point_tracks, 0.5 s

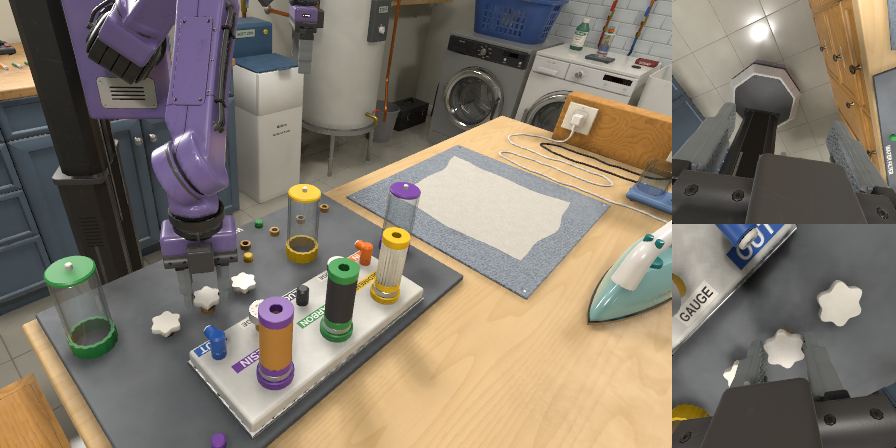R -194 103 640, -9 82 56, -96 8 -26, 40. L -83 -383 1012, -9 82 56, 22 57 -79, 94. Base. Camera 509, 8 -82 -56
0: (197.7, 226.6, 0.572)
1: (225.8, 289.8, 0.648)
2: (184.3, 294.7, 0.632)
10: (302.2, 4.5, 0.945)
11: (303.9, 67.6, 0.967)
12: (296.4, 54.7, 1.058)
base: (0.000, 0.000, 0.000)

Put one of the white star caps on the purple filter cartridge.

0: (211.5, 173.8, 0.485)
1: (240.1, 254.2, 0.560)
2: (197.1, 258.7, 0.545)
10: (302.0, 4.4, 0.945)
11: (303.8, 67.4, 0.967)
12: (296.3, 54.6, 1.058)
